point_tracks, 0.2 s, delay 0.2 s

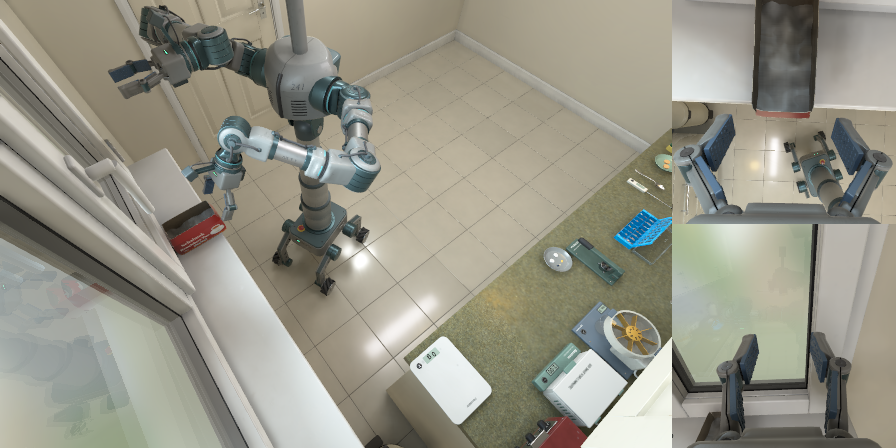R -453 -299 720, -81 51 -30, -59 -69 42, 55. L -315 -47 898, -40 71 58, -61 -68 42, 96. Base. Camera 2140, -2 -51 -86
0: (174.6, 60.8, 0.756)
1: (126.9, 91.0, 0.705)
2: (115.4, 73.0, 0.736)
10: (225.1, 168.5, 0.829)
11: (205.7, 191.1, 0.923)
12: (225.9, 219.9, 0.874)
base: (0.000, 0.000, 0.000)

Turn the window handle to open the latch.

0: (174.2, 61.0, 0.756)
1: (126.4, 91.1, 0.704)
2: (114.9, 73.1, 0.736)
10: (209.5, 185.8, 0.836)
11: (191.7, 206.5, 0.929)
12: (210.9, 235.9, 0.880)
